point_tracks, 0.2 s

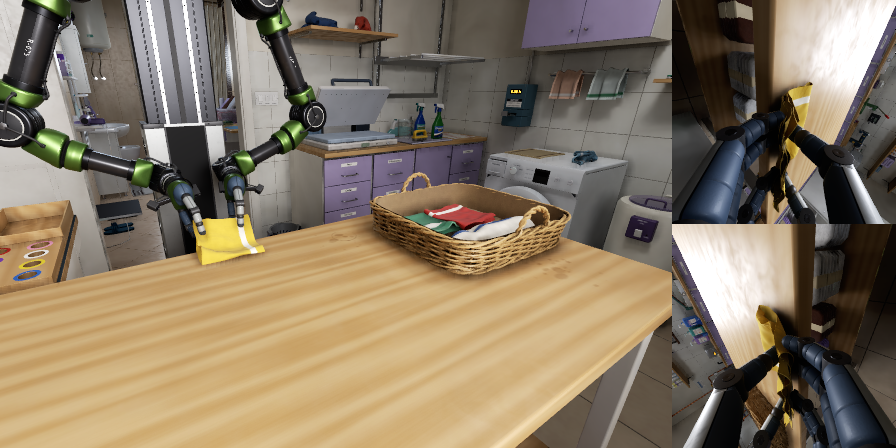R -345 17 886, 54 81 -25, -35 48 80, 0, tips 0 -8 147, 12 6 148, -12 6 148. L -259 -3 935, 25 87 -42, 35 -48 -80, 0, tips 0 7 147, 12 -8 148, -12 -9 148. Base. Camera 1263, 0 -93 -36
0: (179.6, 192.8, 0.915)
1: (199.9, 227.8, 0.878)
2: (199.6, 231.4, 0.894)
3: (0.000, -0.008, 0.147)
4: (0.012, 0.006, 0.148)
5: (-0.012, 0.006, 0.148)
10: (233.2, 185.1, 0.985)
11: (239.4, 220.1, 0.927)
12: (238.5, 223.7, 0.943)
13: (0.000, 0.007, 0.147)
14: (0.012, -0.008, 0.148)
15: (-0.012, -0.009, 0.148)
base: (0.000, 0.000, 0.000)

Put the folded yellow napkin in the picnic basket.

0: (179.0, 182.2, 0.886)
1: (199.8, 220.5, 0.858)
2: (199.3, 223.7, 0.875)
3: (0.000, 0.012, 0.137)
4: (0.012, -0.008, 0.141)
5: (-0.012, -0.010, 0.141)
10: (234.3, 175.0, 0.956)
11: (240.2, 213.1, 0.907)
12: (239.0, 216.2, 0.924)
13: (0.000, -0.013, 0.136)
14: (0.012, 0.008, 0.141)
15: (-0.012, 0.006, 0.141)
